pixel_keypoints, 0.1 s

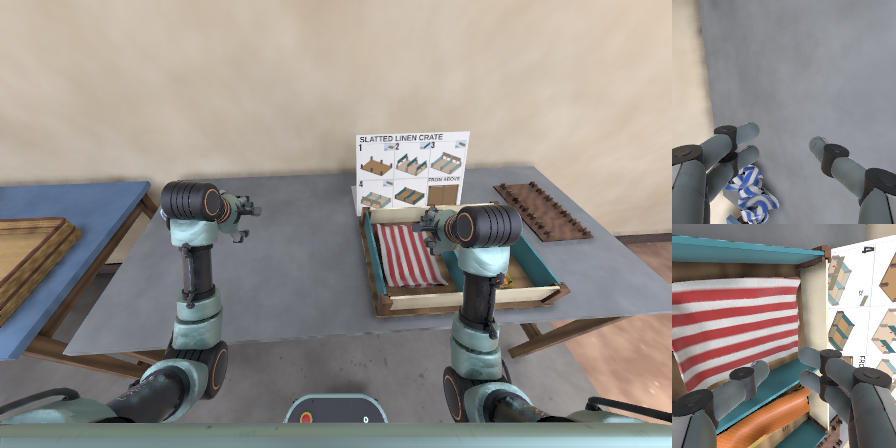R 247 23 601, 1 8 100, 1 -100 8, 26, tips 0 -22 146, 12 21 147, -12 21 147. L -253 -9 630, 0 14 99, 0 99 -14, 44, tips 0 31 146, 12 -30 146, -12 -30 146. Base. Head 0 48. Camera 649, 0 -67 -74

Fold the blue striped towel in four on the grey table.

R613507501t500500500i500500500m500500500 L389482500t500500499i500500500m500500500 B535554494
